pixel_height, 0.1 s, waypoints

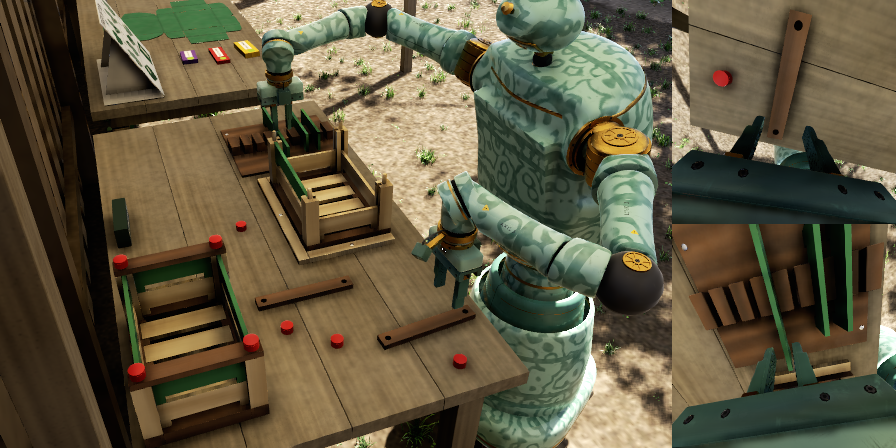R -143 775 1519, 0 100 0, 94 0 34, 24. L 211 803 895, 0 100 0, -40 0 92, 54. Base. Camera 869, 0 59 81, 100 0 0

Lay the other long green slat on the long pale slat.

R275114093500502500500 L448290067500499499500 B500501499
